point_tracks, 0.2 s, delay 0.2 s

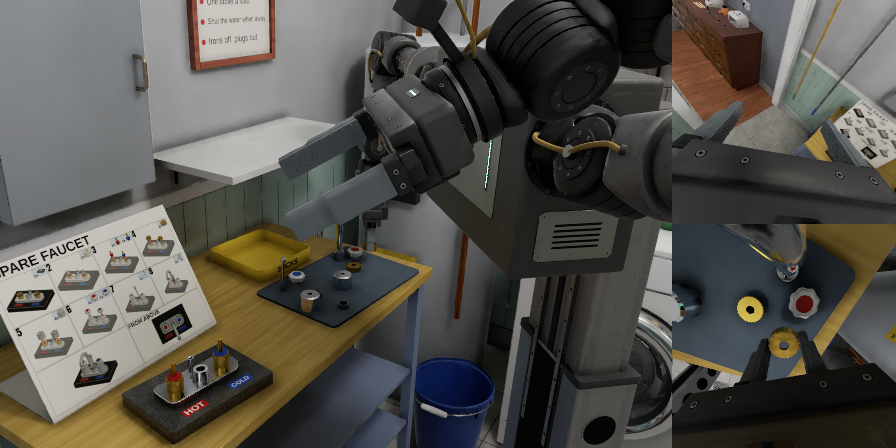R 93 54 1717, -3 92 38, -3 -38 92, 39. L -27 -27 469, -88 46 9, -12 -41 91, 110. Base. Camera 758, 2 -93 -37
0: (370.5, 202.1, 1.672)
1: (369.3, 246.9, 1.690)
2: (367.6, 238.2, 1.744)
10: (441.3, 112.1, 0.459)
11: (294.4, 160.7, 0.528)
12: (307.0, 222.1, 0.410)
base: (0.000, 0.000, 0.000)

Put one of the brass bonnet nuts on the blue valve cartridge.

0: (352.2, 201.6, 1.576)
1: (351.6, 246.0, 1.612)
2: (349.5, 242.9, 1.630)
10: (441.0, 112.2, 0.458)
11: (294.2, 160.9, 0.528)
12: (306.6, 222.4, 0.410)
